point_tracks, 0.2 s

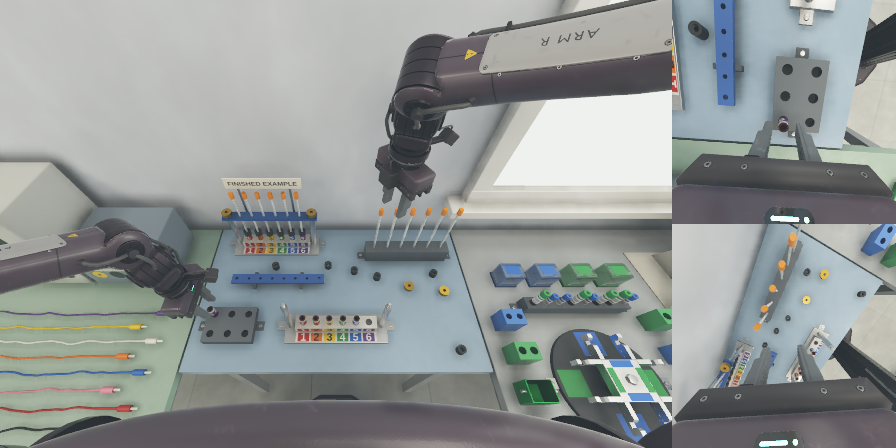R 125 -41 573, -1 61 79, 50 68 -53, 38. L -324 207 673, 14 61 78, 0 79 -61, 32. Base. Head 0 52. Camera 1589, 0 -61 -79
0: (405.4, 158.6, 0.478)
1: (385.2, 195.1, 0.588)
2: (401.9, 212.6, 0.557)
10: (177.8, 284.8, 0.579)
11: (203.0, 315.7, 0.657)
12: (209.3, 295.3, 0.689)
base: (0.000, 0.000, 0.000)
head: (0.000, 0.907)

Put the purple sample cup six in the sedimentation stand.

0: (405.4, 158.5, 0.478)
1: (385.1, 195.0, 0.588)
2: (401.9, 212.6, 0.558)
10: (181.4, 288.2, 0.593)
11: (205.7, 318.0, 0.670)
12: (211.7, 297.9, 0.703)
